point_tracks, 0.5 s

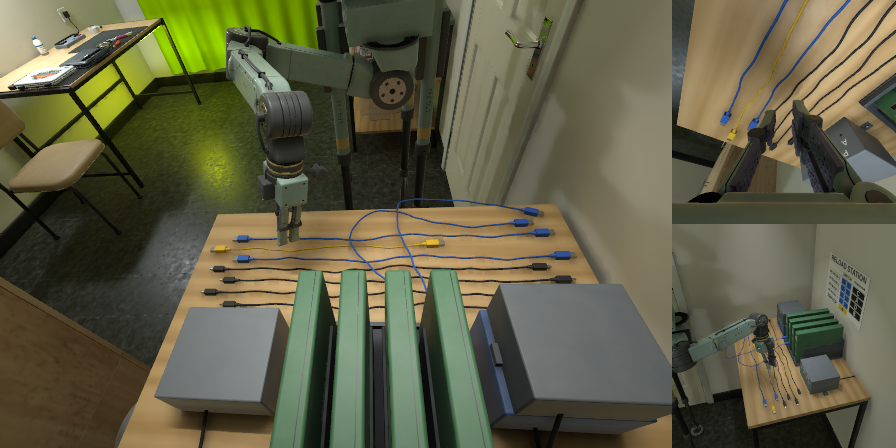R -106 14 657, -11 76 64, 51 60 -62, 21. Camera 592, -11 -66 -74
0: (284.1, 181.1, 0.580)
1: (280.0, 224.1, 0.670)
2: (288.0, 236.2, 0.644)

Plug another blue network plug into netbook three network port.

0: (238.2, 169.6, 0.619)
1: (243.4, 206.1, 0.720)
2: (240.7, 219.3, 0.692)
